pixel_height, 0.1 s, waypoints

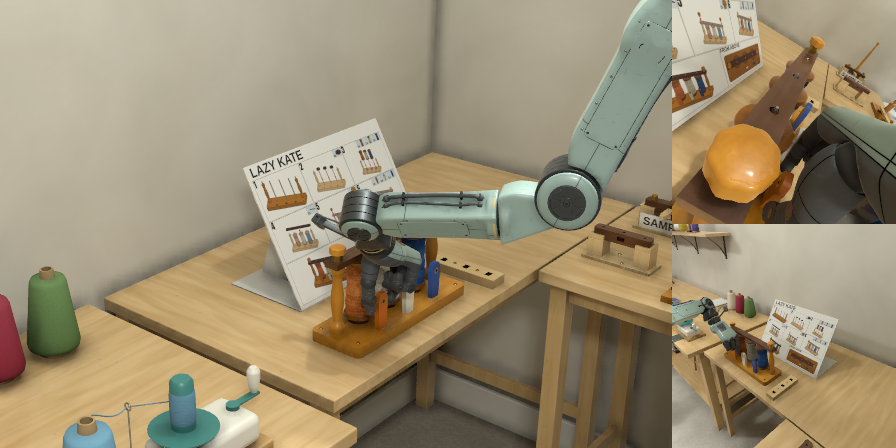R 89 933 1826, -10 99 10, 64 -1 77, 23, tips 19 27 148, 20 85 150, 8 53 81, -13 49 72. Base. Camera 1013, 0 39 92, 100 -1 0

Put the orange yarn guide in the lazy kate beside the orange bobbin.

R380299080500500500502t500499500i500501500m500500504r500499506 B499500500
